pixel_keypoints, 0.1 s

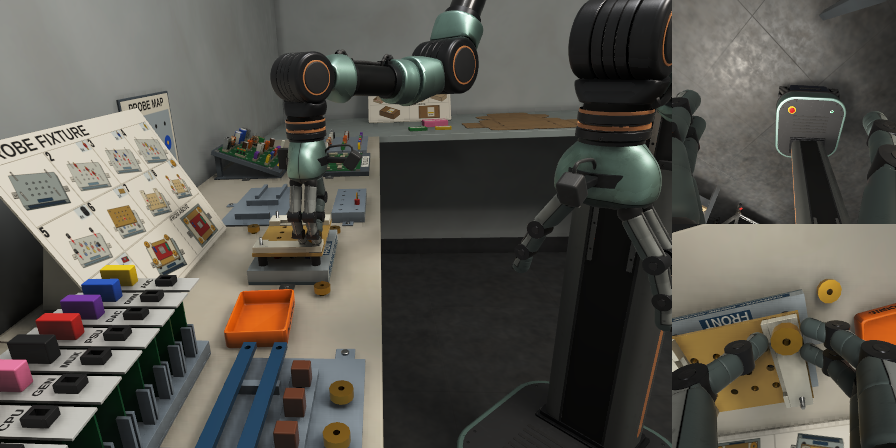R -36 11 739, 5 94 35, -25 35 -90, 25, tips 0 -22 145, 12 21 147, -12 21 146. L 260 61 475, 5 94 35, -61 -25 75, 126, tips 0 75 145, 12 -74 147, -12 -74 147. Base. Camera 348, -5 -94 -35

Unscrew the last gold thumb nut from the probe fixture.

R472398499488502494465515504t500499500i500499500m500500500 L767416500685554500831627500 B500500500
